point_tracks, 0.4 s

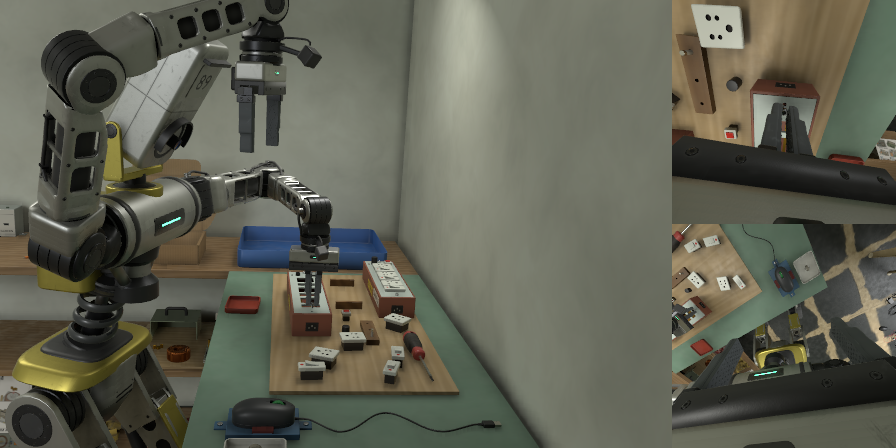R -120 -131 1022, -5 98 22, -22 20 -95, 110. L -54 173 1493, -5 98 22, -100 -5 1, 7. Base. Camera 1390, 5 -98 -22
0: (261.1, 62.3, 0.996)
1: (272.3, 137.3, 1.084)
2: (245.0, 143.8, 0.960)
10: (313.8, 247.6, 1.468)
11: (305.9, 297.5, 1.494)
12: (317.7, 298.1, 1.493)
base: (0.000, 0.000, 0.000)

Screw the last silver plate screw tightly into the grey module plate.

0: (261.2, 62.4, 0.996)
1: (272.4, 137.4, 1.084)
2: (245.1, 143.9, 0.960)
10: (314.2, 249.9, 1.469)
11: (307.4, 299.8, 1.494)
12: (316.2, 300.3, 1.494)
